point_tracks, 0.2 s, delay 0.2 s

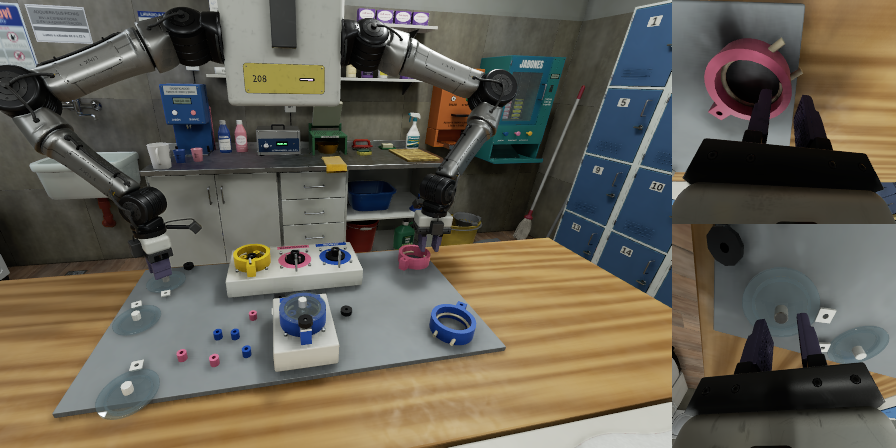R -444 115 787, -2 91 42, 70 31 -65, 30. L 273 63 918, -2 91 42, 100 1 3, 29. Base. Camera 504, 2 -91 -42
0: (147.9, 225.4, 0.737)
1: (155.8, 264.5, 0.803)
2: (162.4, 272.5, 0.770)
10: (433.7, 206.5, 0.868)
11: (435.7, 244.4, 0.919)
12: (419.4, 244.3, 0.917)
base: (0.000, 0.000, 0.000)

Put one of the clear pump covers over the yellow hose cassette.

0: (148.7, 231.4, 0.744)
1: (156.4, 269.7, 0.810)
2: (163.2, 277.8, 0.778)
